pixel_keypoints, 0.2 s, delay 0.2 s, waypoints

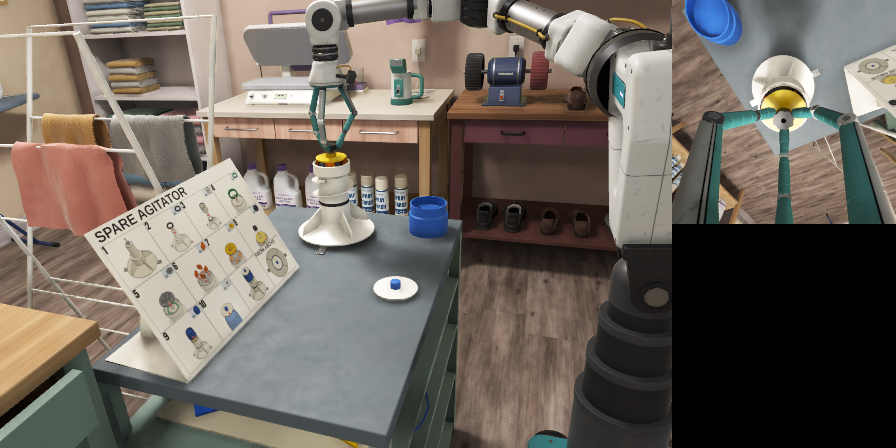R -14 -192 1287, 5 91 41, -97 14 -20, 24, tips 0 -19 198, 15 10 199, -16 10 199. Base. Camera 586, -7 -91 -41

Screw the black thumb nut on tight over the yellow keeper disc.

R491308500503379503483384496t500499500i501500501m498500500 B500500500
